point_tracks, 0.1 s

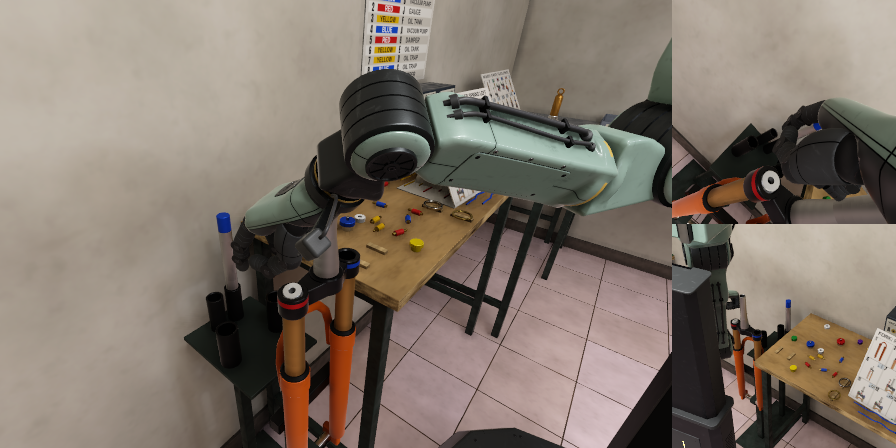R -60 69 485, 6 76 64, -84 -31 45, 0, tips 41 93 113, 37 132 145, 7 48 77, -13 46 71. Base. Camera 622, 3 -88 -48
0: (275.9, 203.6, 0.407)
1: (296.7, 277.1, 0.480)
2: (285.1, 271.6, 0.489)
3: (0.041, 0.093, 0.113)
4: (0.037, 0.132, 0.145)
5: (0.007, 0.048, 0.077)
6: (-0.013, 0.046, 0.071)
base: (0.000, 0.000, 0.000)

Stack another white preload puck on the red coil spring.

0: (276.9, 207.0, 0.395)
1: (297.4, 287.3, 0.460)
2: (287.6, 280.0, 0.472)
